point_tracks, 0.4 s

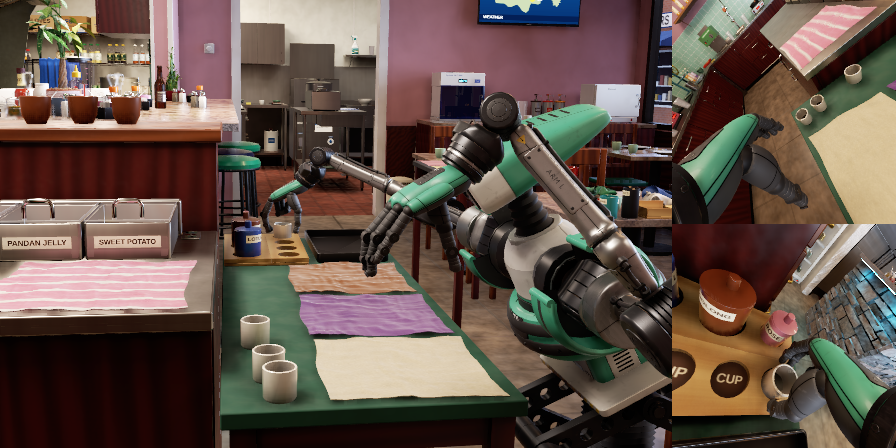R -144 11 2076, -2 99 17, -97 -6 22, 59, tips 14 9 124, 24 83 126, 7 83 126, -10 42 58, -22 40 52. L 101 53 1024, -2 98 18, 99 0 14, 96, tips 15 12 123, 21 -106 124, 4 -106 125, -13 -107 122, -28 -104 102. Base. Camera 432, 2 -98 -18
0: (281.6, 182.6, 2.055)
1: (295.3, 227.9, 2.067)
2: (267.2, 226.1, 2.084)
3: (0.014, 0.009, 0.124)
4: (0.024, 0.083, 0.126)
5: (0.007, 0.083, 0.126)
6: (-0.010, 0.042, 0.058)
7: (-0.022, 0.040, 0.052)
10: (415.1, 173.0, 1.002)
11: (454.0, 262.5, 1.032)
12: (368.4, 263.5, 1.016)
13: (0.015, 0.012, 0.123)
14: (0.021, -0.106, 0.124)
15: (0.004, -0.106, 0.125)
16: (-0.013, -0.107, 0.122)
17: (-0.028, -0.104, 0.102)
base: (0.000, 0.000, 0.000)

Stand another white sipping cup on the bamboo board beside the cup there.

0: (281.9, 178.7, 2.053)
1: (296.3, 224.1, 2.065)
2: (266.9, 222.2, 2.083)
3: (0.015, 0.009, 0.124)
4: (0.024, 0.085, 0.126)
5: (0.007, 0.086, 0.125)
6: (-0.010, 0.040, 0.064)
7: (-0.021, 0.038, 0.058)
10: (415.1, 173.0, 1.002)
11: (454.0, 262.6, 1.032)
12: (368.4, 263.6, 1.016)
